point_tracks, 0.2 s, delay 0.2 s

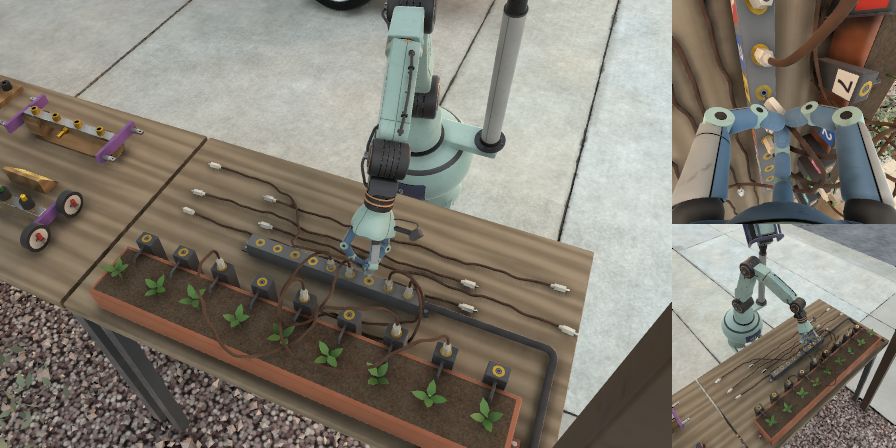R 60 95 1172, -16 88 45, -77 17 -61, 2, tips 0 -8 130, 9 4 133, -10 3 133. Base. Camera 1908, -3 -64 -77
0: (374.1, 218.0, 1.118)
1: (367.0, 266.3, 1.179)
2: (359.2, 268.6, 1.165)
3: (0.000, -0.008, 0.130)
4: (0.009, 0.004, 0.133)
5: (-0.010, 0.003, 0.133)
base: (0.000, 0.000, 0.000)

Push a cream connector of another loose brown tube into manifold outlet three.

0: (372.5, 223.3, 1.128)
1: (365.1, 271.1, 1.188)
2: (358.2, 273.2, 1.176)
3: (0.000, -0.007, 0.130)
4: (0.001, 0.001, 0.128)
5: (-0.002, 0.001, 0.128)
